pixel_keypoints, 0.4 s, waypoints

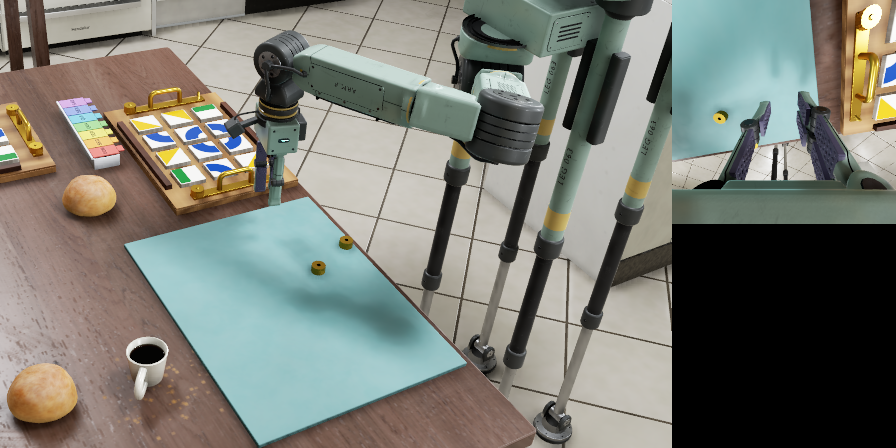R -110 -61 1580, -11 80 59, -32 -59 74, 34. Base. Camera 986, 11 -80 -59

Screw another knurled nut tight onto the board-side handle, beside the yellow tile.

R486413458490517463468492457 B500500500
